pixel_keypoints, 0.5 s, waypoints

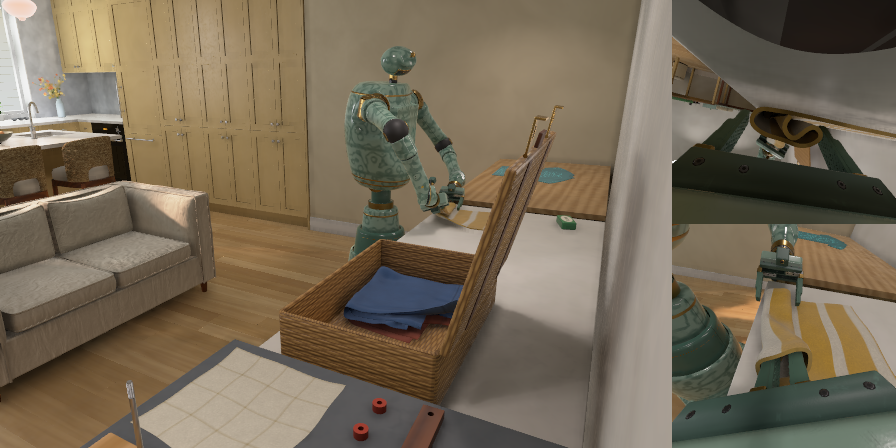R 448 -71 2065, 44 20 87, 89 -24 -39, 12. L 522 -83 2245, -39 67 -64, 90 12 -42, 93. Base. Camera 1405, -1 -95 -30

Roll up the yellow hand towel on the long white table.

R595464500597477501607472499 L616448499622474501601470498 B500500500
